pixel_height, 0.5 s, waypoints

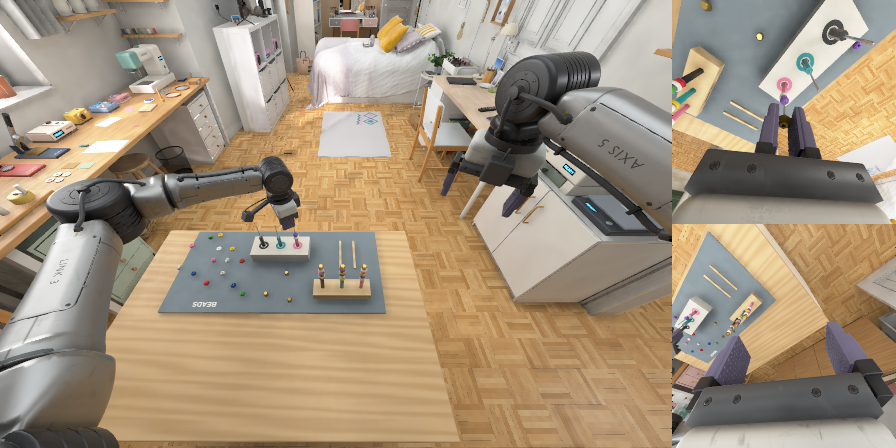R 256 270 309, 0 100 0, 85 0 -53, 94. L -150 510 458, 0 100 0, -50 0 87, 15. Base. Camera 701, 0 75 66, 100 0 0

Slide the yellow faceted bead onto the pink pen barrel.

R476195431 L291219189500500500496 B500500500
